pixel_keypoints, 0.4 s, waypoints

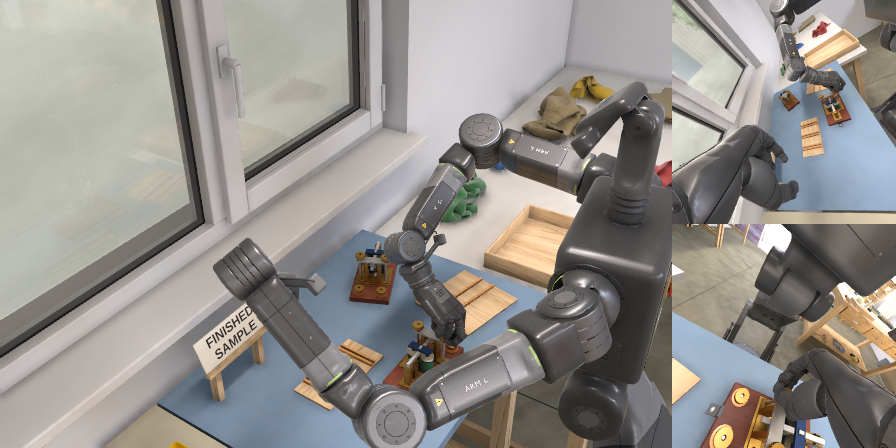R 238 240 1590, 5 83 56, 73 35 -58, 0, tips 25 51 118, 23 55 124, 6 63 124, -10 40 62, -21 39 56. L -84 174 1251, 4 84 55, -25 54 -80, 17, tips 15 -24 124, 15 -69 126, 7 -43 74, -10 -40 66, -21 -40 59. Base. Camera 1167, -4 -84 -54

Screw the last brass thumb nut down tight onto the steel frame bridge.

R610600498606661498607670495t494512493i498486495m500489496r500501496l500501497 L445567499446664497453640500t500500500i500500500m500500499r500500500l500500500 B500500500
